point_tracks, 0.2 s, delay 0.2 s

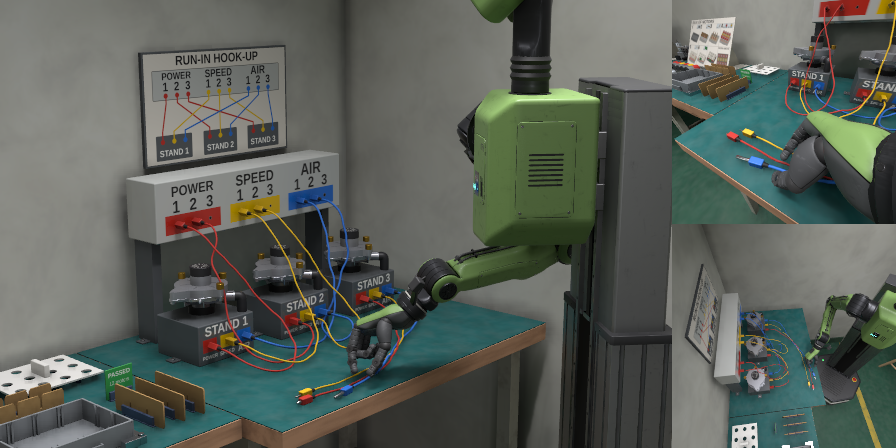R 52 275 2028, -25 93 -28, -85 -8 52, 10, tips 16 29 124, 15 65 125, 7 43 74, -10 40 66. Base. Camera 733, -1 -98 -21
0: (377.5, 307.7, 2.061)
1: (369.0, 368.5, 2.020)
2: (355.6, 366.2, 2.035)
3: (0.016, 0.029, 0.124)
4: (0.015, 0.065, 0.125)
5: (0.007, 0.043, 0.074)
6: (-0.010, 0.040, 0.066)
base: (0.000, 0.000, 0.000)

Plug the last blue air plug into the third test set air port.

0: (375.3, 314.4, 2.056)
1: (362.1, 373.7, 2.008)
2: (349.3, 371.1, 2.024)
3: (0.015, 0.030, 0.124)
4: (0.015, 0.064, 0.125)
